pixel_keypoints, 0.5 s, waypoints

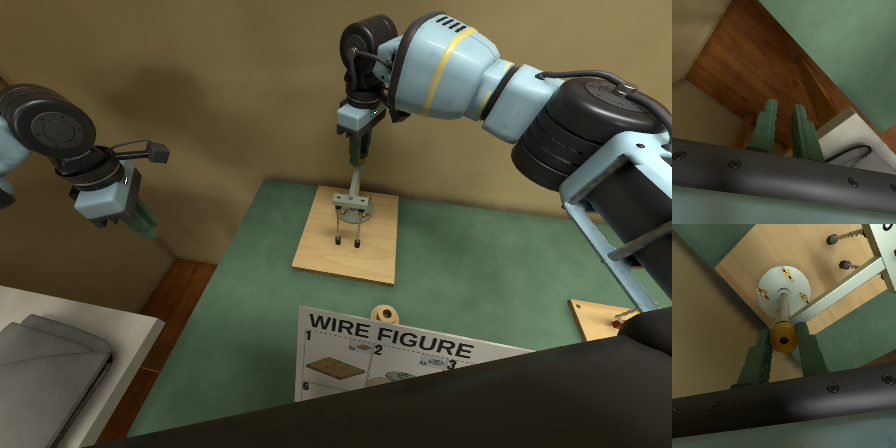R 52 -153 558, 0 62 79, -58 64 -50, 27. L -348 6 464, 0 63 78, 34 73 -59, 17. Base. Head -10 52. Camera 531, 0 -62 -79

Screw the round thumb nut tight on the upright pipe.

R527317503525394488518400517 L266430502312515501314493501 B500500500
